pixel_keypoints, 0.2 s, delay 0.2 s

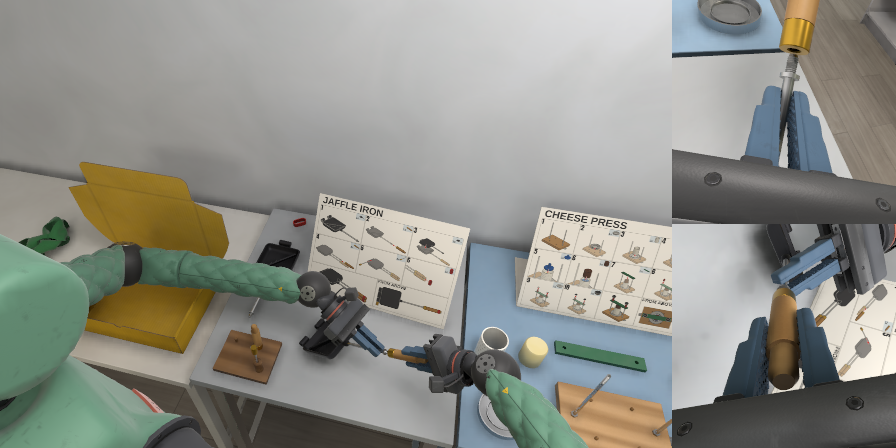R 165 294 1016, -65 7 76, -36 -90 -23, 20. L 97 297 1092, 74 67 -11, -60 58 -55, 8. Base. Camera 1136, -1 -70 -72

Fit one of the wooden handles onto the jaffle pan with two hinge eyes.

R613708510571700507568689511 L502633500537689502542679498 B500500500
